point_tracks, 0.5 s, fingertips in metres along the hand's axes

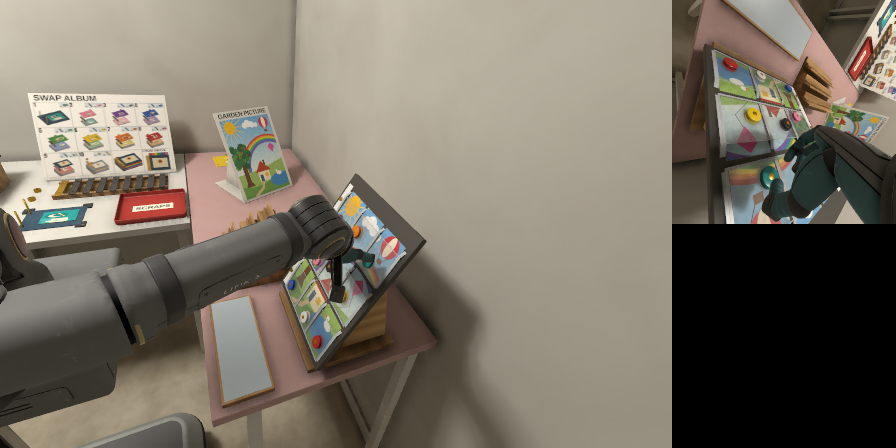R 46 64 580, 75 25 61, -63 0 77, 15, tips 13 20 90, 14 58 90, 5 36 61. Base. Camera 611, 11 -82 -56
0: (307.9, 243.9, 0.506)
1: (366.8, 258.5, 0.566)
2: (353.5, 256.9, 0.593)
3 thumb: (0.013, 0.020, 0.090)
4 index: (0.014, 0.058, 0.090)
5 middle: (0.005, 0.036, 0.061)
base: (0.000, 0.000, 0.000)

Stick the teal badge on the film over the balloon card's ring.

0: (248.7, 219.7, 0.465)
1: (313.0, 248.7, 0.530)
2: (298.6, 246.6, 0.557)
3 thumb: (0.014, 0.018, 0.090)
4 index: (0.014, 0.062, 0.091)
5 middle: (0.005, 0.037, 0.063)
